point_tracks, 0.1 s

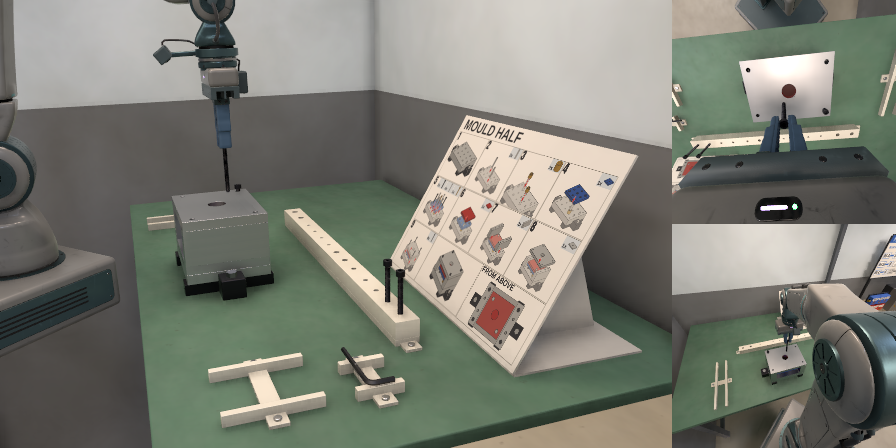R -191 -143 1091, 3 96 28, -31 -26 91, 12. Base. Camera 1263, -3 -96 -29
0: (217.1, 66.8, 1.057)
1: (224.5, 140.5, 1.076)
2: (221.7, 137.8, 1.105)
base: (0.000, 0.000, 0.000)

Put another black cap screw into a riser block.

0: (194.2, 61.9, 1.086)
1: (201.1, 133.2, 1.112)
2: (199.7, 131.7, 1.130)
